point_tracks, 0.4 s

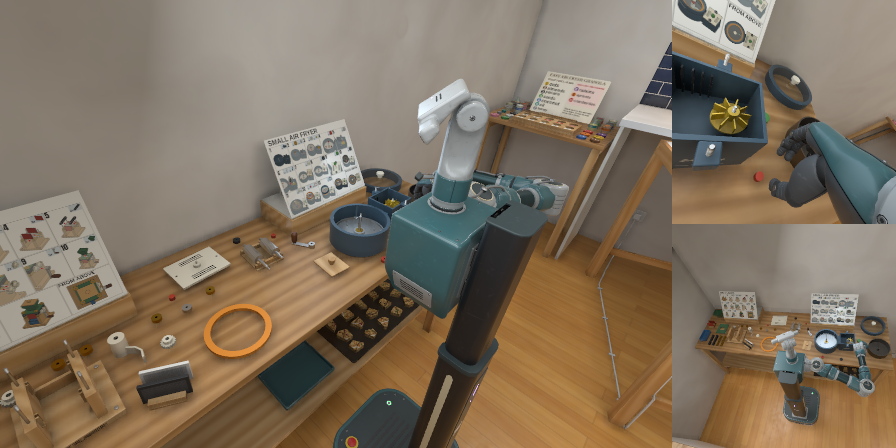R 348 -86 1450, -6 82 56, -25 -56 79, 34, tips 15 22 125, 24 71 125, 6 71 125, -10 40 66, -21 39 60. Base. Camera 815, 5 -83 -55
0: (426.0, 175.6, 1.382)
1: (423.0, 205.4, 1.428)
2: (417.2, 198.6, 1.471)
3: (0.015, 0.022, 0.125)
4: (0.024, 0.071, 0.125)
5: (0.006, 0.071, 0.125)
6: (-0.010, 0.040, 0.066)
7: (-0.021, 0.039, 0.060)
base: (0.000, 0.000, 0.000)

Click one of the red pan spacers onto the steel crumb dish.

0: (423.7, 185.0, 1.406)
1: (420.0, 214.1, 1.451)
2: (416.4, 207.2, 1.495)
6: (-0.010, 0.041, 0.066)
